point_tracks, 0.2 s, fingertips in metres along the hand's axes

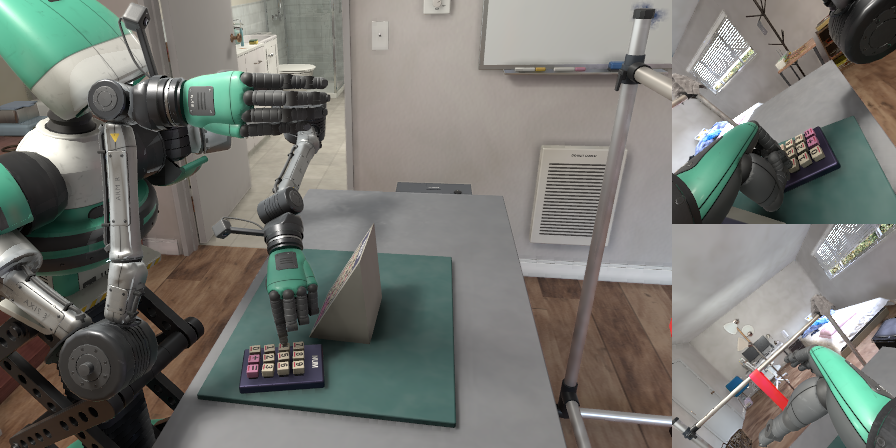R -52 -173 678, 85 -14 52, 53 20 -82, 96, tips 15 -12 123, 21 106 124, 4 106 125, -13 107 122, -28 104 102. L -81 179 839, 7 99 15, -15 -14 98, 0, tips 21 -44 80, 17 -48 125, 6 -43 74, -10 -40 66, -22 -39 59. Camera 575, -4 -90 -43
0: (202.7, 88.6, 0.616)
1: (274.2, 88.4, 0.726)
2: (317.0, 87.6, 0.630)
3 thumb: (0.015, -0.012, 0.123)
4 index: (0.021, 0.106, 0.124)
5 middle: (0.004, 0.106, 0.125)
6 ring: (-0.013, 0.107, 0.122)
7 little: (-0.028, 0.104, 0.102)
10: (277.3, 262.0, 0.821)
11: (283.7, 333.6, 0.849)
12: (284.4, 338.0, 0.830)
13 thumb: (0.021, -0.044, 0.080)
14 index: (0.017, -0.048, 0.125)
15 middle: (0.006, -0.043, 0.074)
16 ring: (-0.010, -0.040, 0.066)
17 little: (-0.022, -0.039, 0.059)

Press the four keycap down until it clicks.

0: (202.7, 89.0, 0.616)
1: (274.2, 88.7, 0.726)
2: (317.0, 87.9, 0.631)
10: (278.4, 271.5, 0.829)
11: (284.7, 342.1, 0.857)
12: (285.4, 346.7, 0.837)
13 thumb: (0.021, -0.045, 0.081)
16 ring: (-0.010, -0.040, 0.067)
17 little: (-0.022, -0.039, 0.060)
